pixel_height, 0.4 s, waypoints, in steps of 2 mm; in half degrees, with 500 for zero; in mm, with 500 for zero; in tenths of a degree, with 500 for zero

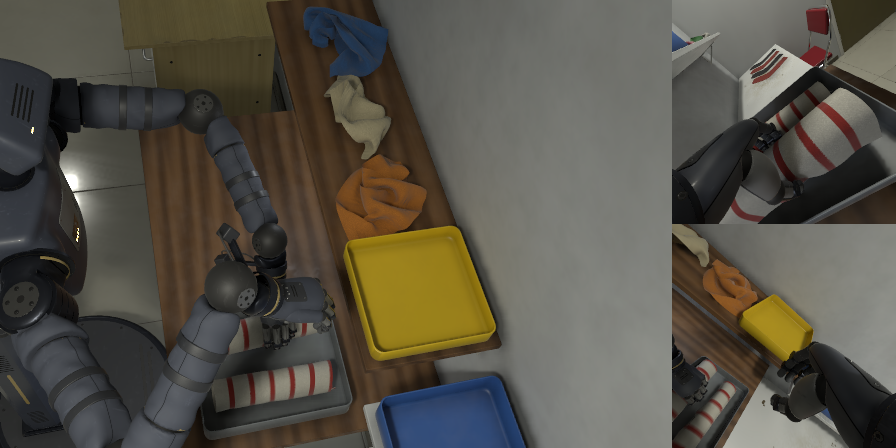R 74 1091 518, 8 100 3, 94 -9 32, 26, tips 15 26 124, 21 67 125, 4 67 125, -12 68 122, -27 70 109. L 30 1483 664, 0 100 -4, -21 4 98, 58, tips 18 -10 125, 20 -84 125, 3 -83 125, -13 -82 121, -28 -79 109. Base. Camera 2424, 10 84 54, 99 -12 0

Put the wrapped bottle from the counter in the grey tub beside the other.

R299313667500500500499t500500500i500500500m500500500r500499500l500500500 L265333458499505500485t500459489i500523497m501512498r501504500l500501500 B500500500
